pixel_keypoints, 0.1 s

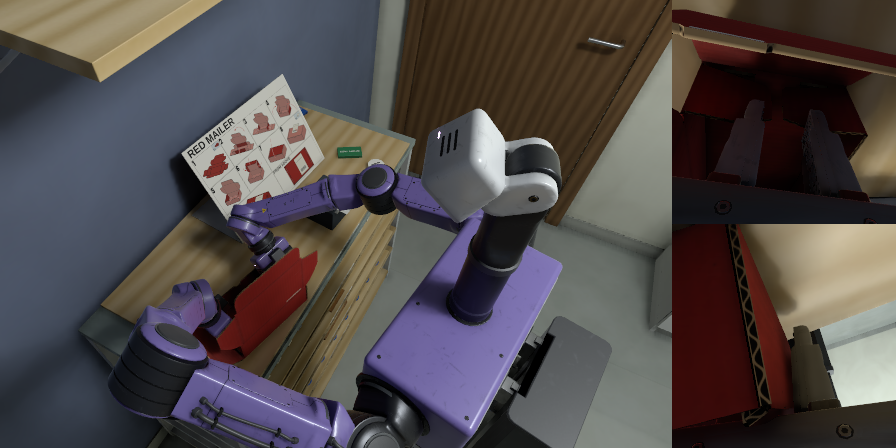R -109 154 1204, 53 78 34, 67 -63 40, 17. L -263 237 1080, 5 43 90, -78 -55 30, 32. Base. Camera 1927, 2 -64 -77

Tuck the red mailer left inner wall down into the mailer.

R429536503454594500462582498 L371635506376643506394666504 B500500500
